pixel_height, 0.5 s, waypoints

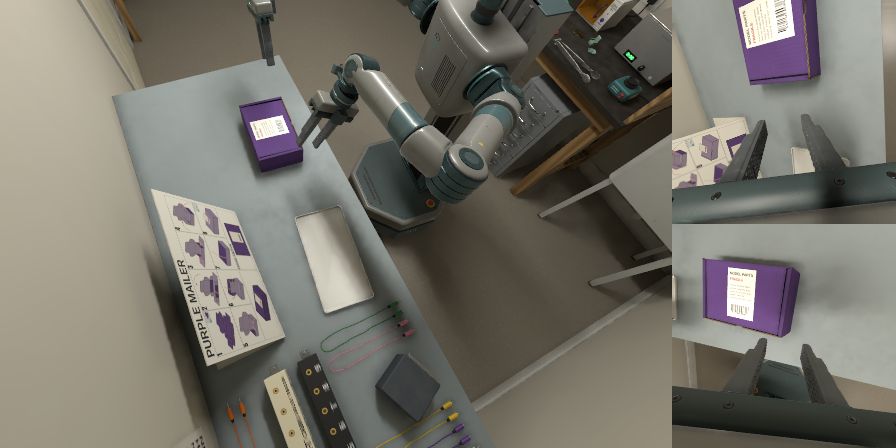R -137 762 882, 12 94 -32, -36 34 87, 50. L 3 780 579, -46 87 -19, 80 50 33, 50. Base. Camera 960, 10 92 38, 99 -11 0

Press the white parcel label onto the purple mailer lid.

done
